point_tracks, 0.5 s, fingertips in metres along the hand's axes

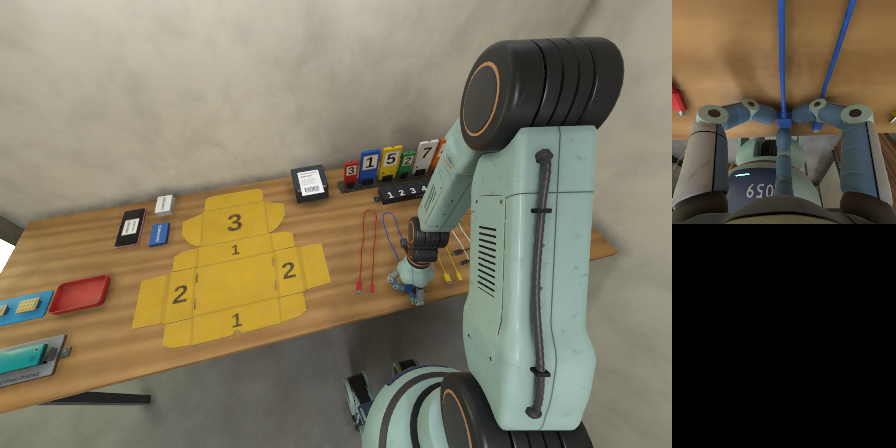R 213 198 752, 3 71 70, 94 22 -26, 20, tips 0 -18 133, 16 9 133, -16 9 132. Base. Camera 1509, 0 -58 -82
0: (415.4, 266.0, 0.668)
1: (400.7, 288.4, 0.757)
2: (414.7, 292.3, 0.747)
3 thumb: (0.000, -0.018, 0.133)
4 index: (0.016, 0.009, 0.133)
5 middle: (-0.016, 0.009, 0.132)
base: (0.000, 0.000, 0.000)

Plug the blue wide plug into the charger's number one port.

0: (415.3, 267.0, 0.669)
1: (403.7, 290.1, 0.756)
2: (411.1, 292.2, 0.751)
3 thumb: (0.000, -0.014, 0.131)
4 index: (0.011, 0.006, 0.130)
5 middle: (-0.011, 0.006, 0.130)
